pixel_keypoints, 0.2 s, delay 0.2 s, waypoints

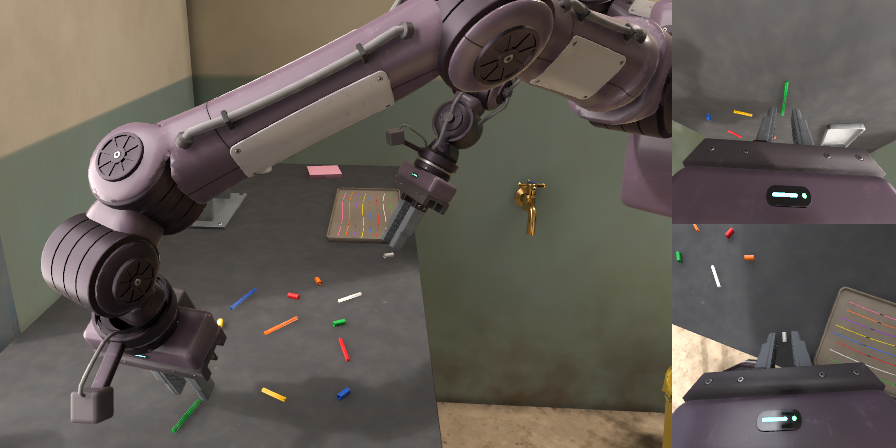R 95 24 992, -47 87 14, -36 -33 87, 21. L -150 164 624, 14 64 75, -95 -11 28, 21. Camera 1208, 0 -93 -36

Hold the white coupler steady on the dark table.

R593424500562527500551514500 L310645500337729501372740500
